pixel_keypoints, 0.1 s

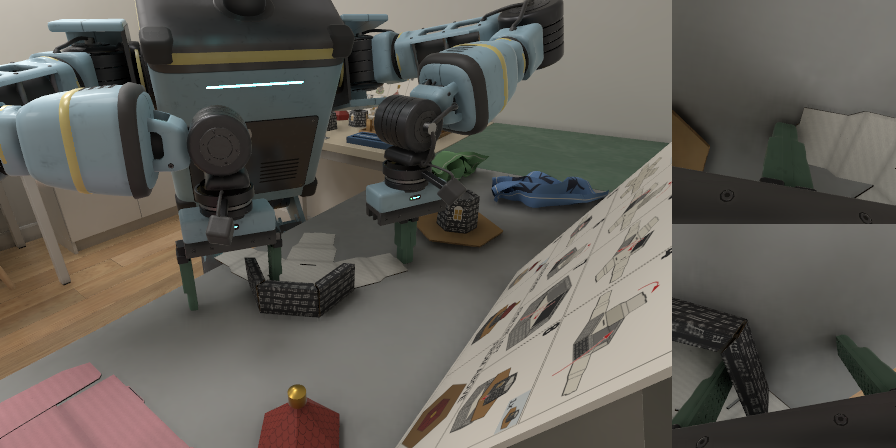R -138 91 553, -2 90 43, -92 15 -37, 100. L 110 48 643, 6 89 45, -92 22 -31, 0. Base. Camera 337, -1 -90 -44

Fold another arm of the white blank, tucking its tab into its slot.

R392487507443591507352620505 L568439497560547496574542498 B500500500
